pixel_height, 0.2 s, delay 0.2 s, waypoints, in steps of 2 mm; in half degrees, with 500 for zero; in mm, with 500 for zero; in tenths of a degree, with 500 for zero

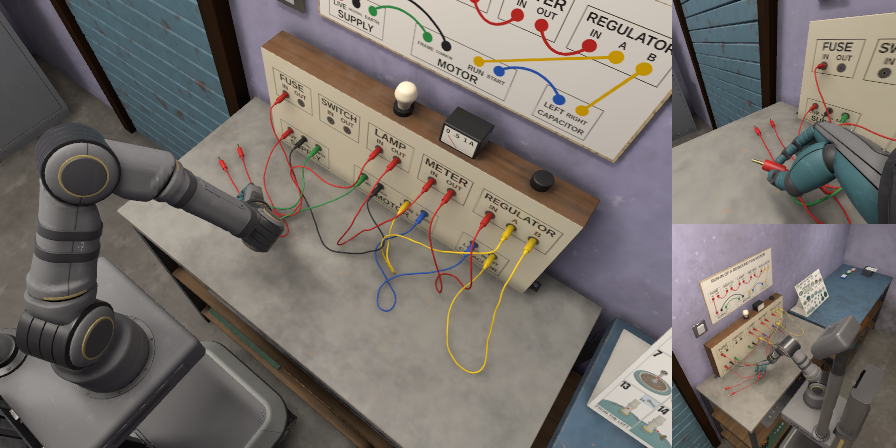R -223 844 547, -62 76 21, 35 2 94, 3, tips 13 29 103, 14 50 105, 6 37 53. Base. Camera 1739, 0 86 51, 100 0 0

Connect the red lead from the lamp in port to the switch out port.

R248193462498538500497t501505499i500495499m500500500 B500500500
